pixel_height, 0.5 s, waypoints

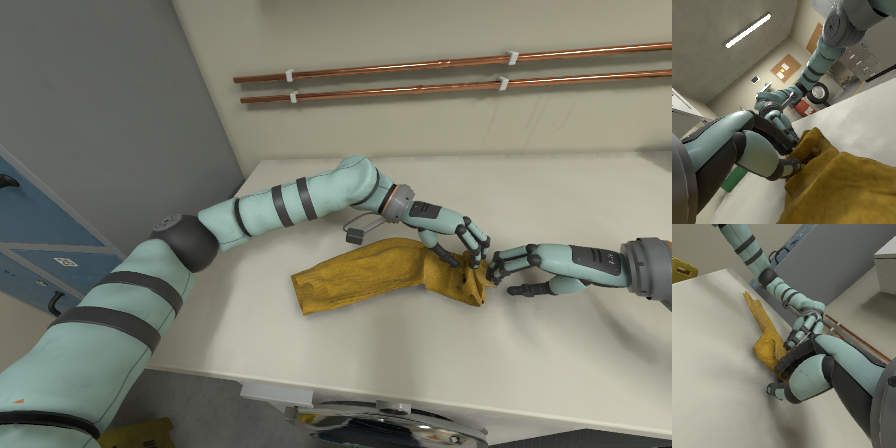R 227 309 184, -35 91 21, -77 -41 48, 16, tips 12 25 105, 18 54 105, 3 54 106. L 169 288 213, 51 80 -31, -68 60 42, 15, tips 12 -26 104, 17 -53 105, 3 -53 105. Base. Head 15 24. Camera 328, -6 67 74, 100 8 0

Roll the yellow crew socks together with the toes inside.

R506283019500500500499t500500500i500499500m500501500 L446239072511498520511t500506500i500495500m500494500 B500500500 E500500
